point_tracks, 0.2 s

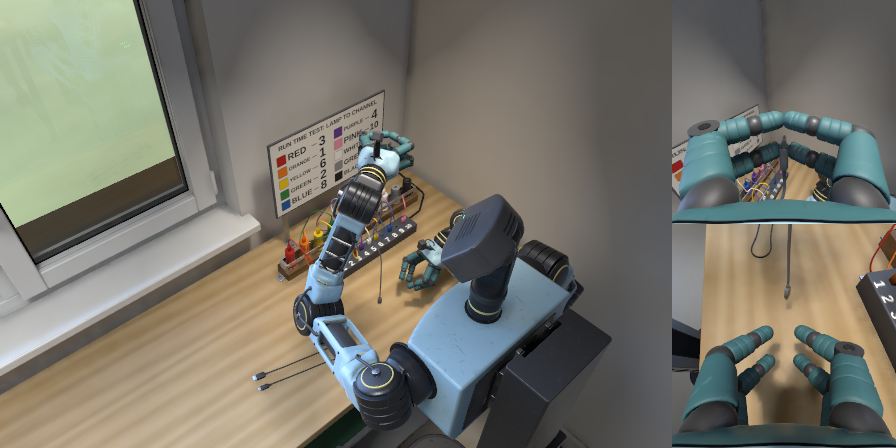R 210 160 1572, -60 76 25, -50 -60 62, 21, tips 19 -19 131, 19 19 132, -19 19 131, -19 -18 131. L 119 -185 1202, 33 -66 67, 94 23 -24, 0, tips 19 6 109, 19 -7 108, -19 -10 110, -19 11 109. Base. Camera 1294, -2 -71 -70
0: (437.4, 248.2, 1.541)
1: (414.0, 284.9, 1.559)
2: (405.5, 275.2, 1.584)
3: (0.019, -0.019, 0.131)
4: (0.019, 0.019, 0.132)
5: (-0.019, 0.019, 0.131)
6: (-0.019, -0.018, 0.131)
10: (374.2, 170.0, 1.121)
11: (394.7, 137.8, 1.199)
12: (385.7, 136.0, 1.204)
13: (0.019, 0.006, 0.109)
14: (0.019, -0.007, 0.108)
15: (-0.019, -0.010, 0.110)
16: (-0.019, 0.011, 0.109)
base: (0.000, 0.000, 0.000)

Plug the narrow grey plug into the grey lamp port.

0: (437.5, 248.1, 1.542)
1: (414.1, 284.8, 1.559)
2: (405.7, 275.2, 1.584)
3: (0.019, -0.018, 0.131)
10: (362.3, 167.8, 1.133)
11: (396.4, 140.1, 1.199)
12: (388.3, 137.0, 1.207)
13: (0.019, 0.005, 0.108)
14: (0.019, -0.005, 0.107)
15: (-0.019, -0.006, 0.107)
16: (-0.019, 0.007, 0.107)
